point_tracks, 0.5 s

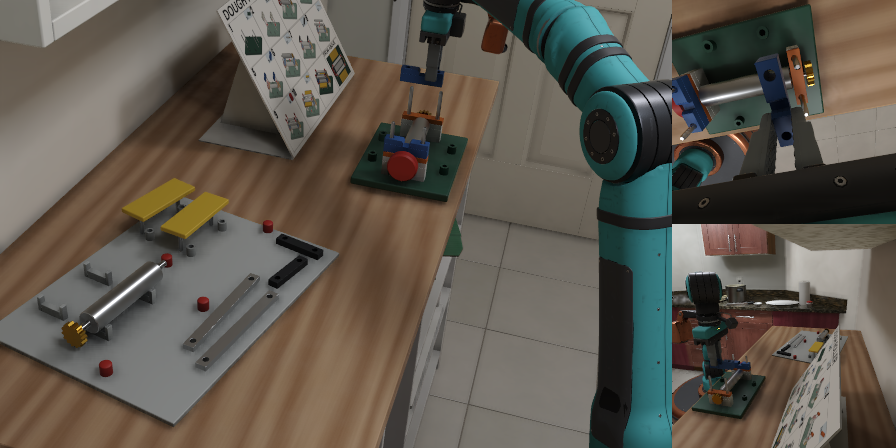R 176 -278 1607, -6 84 54, 26 -51 82, 16. Camera 807, 6 -83 -55
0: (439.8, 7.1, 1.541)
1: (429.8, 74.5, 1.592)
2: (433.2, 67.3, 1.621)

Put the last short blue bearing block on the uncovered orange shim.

0: (445.9, 10.3, 1.564)
1: (436.7, 74.9, 1.622)
2: (438.7, 70.8, 1.639)
